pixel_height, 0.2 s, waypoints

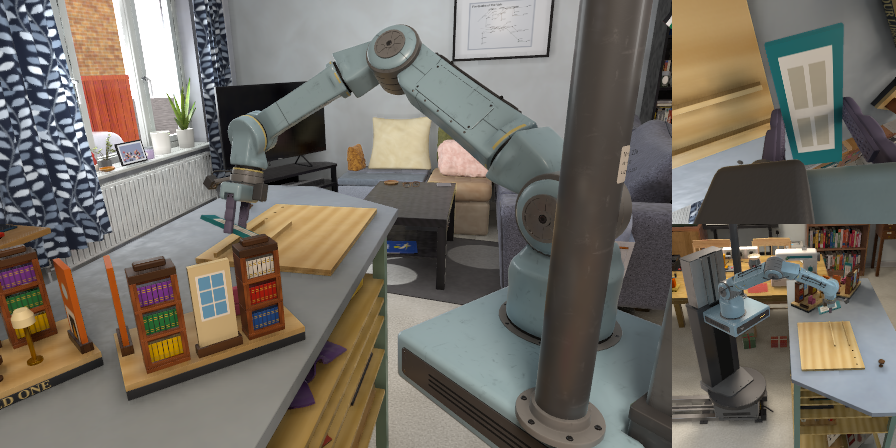R -211 300 903, -17 94 -28, -18 -31 -93, 54. Camera 393, -1 32 95, 100 4 0

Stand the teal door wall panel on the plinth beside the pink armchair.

R242225102497492517495
